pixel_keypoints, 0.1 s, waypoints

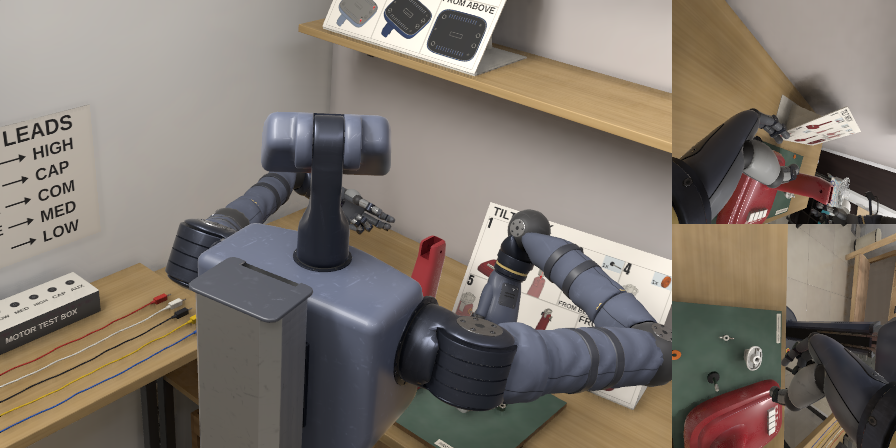R 263 203 1605, -41 54 74, -6 79 -61, 23, tips 15 21 124, 15 73 125, 6 44 74, -10 40 66, -21 39 60. L 101 -16 1916, 72 35 -59, -45 -41 -79, 42, tips 15 -18 124, 23 -75 125, 6 -75 125, -10 -40 66, -22 -39 60. Base. Camera 1110, 5 -88 -47

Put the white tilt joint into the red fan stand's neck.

R678623503642658501641683503t500500500i500500500m500500500r500500500l501500500 L505460500538478498552497501t500501500i500500500m500500500r500500501l500499500 B500500501
